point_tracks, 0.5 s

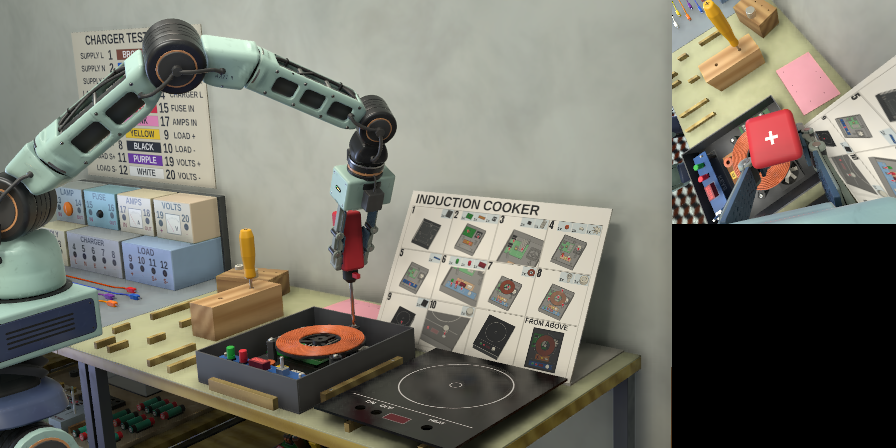R 26 57 1759, -13 82 55, 88 -16 44, 41. Base. Camera 613, -7 -98 -21
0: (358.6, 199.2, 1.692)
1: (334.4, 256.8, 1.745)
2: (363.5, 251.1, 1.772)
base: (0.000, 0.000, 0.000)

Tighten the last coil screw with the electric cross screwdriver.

0: (358.0, 201.2, 1.693)
1: (337.6, 258.3, 1.749)
2: (360.5, 253.8, 1.770)
